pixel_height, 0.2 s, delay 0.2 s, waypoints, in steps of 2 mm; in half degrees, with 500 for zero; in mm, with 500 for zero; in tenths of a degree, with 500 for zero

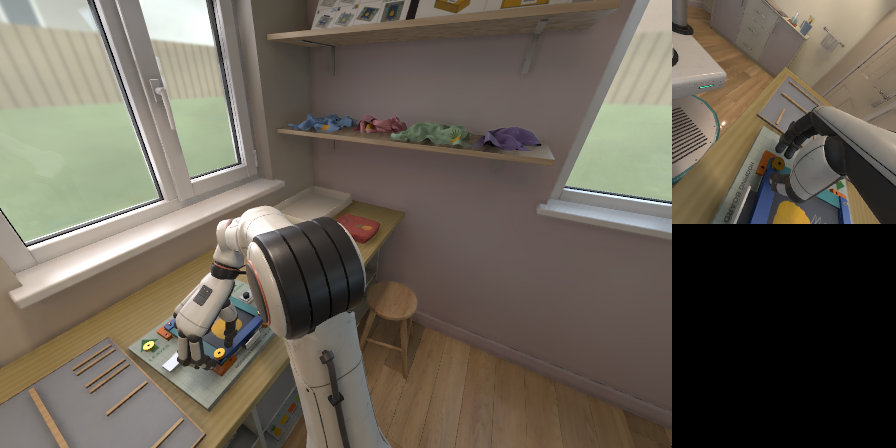R -291 585 406, -2 100 1, -53 0 -85, 37, tips 21 38 176, 34 95 178, 9 96 178, -14 57 94, -31 55 84. Base. Camera 1452, 0 49 87, 100 0 0

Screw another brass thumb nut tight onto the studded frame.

R218350433499500498496t500503500i500496500m500496500r500500500l500500500 B500500500
